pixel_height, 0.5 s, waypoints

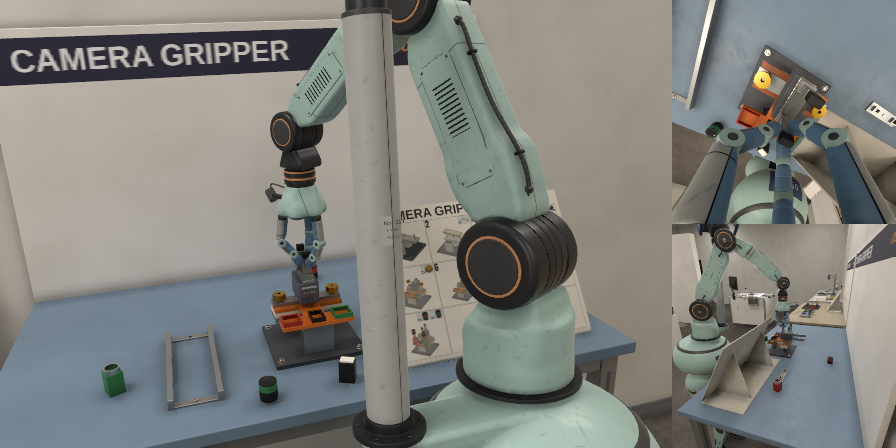R -76 393 1042, 1 100 1, 96 -1 28, 9, tips 0 -12 146, 12 6 147, -11 5 147. Base. Camera 574, -1 30 95, 100 4 0

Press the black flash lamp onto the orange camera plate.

R304256181500500500544t500478500i518511500m481512500 B500500500
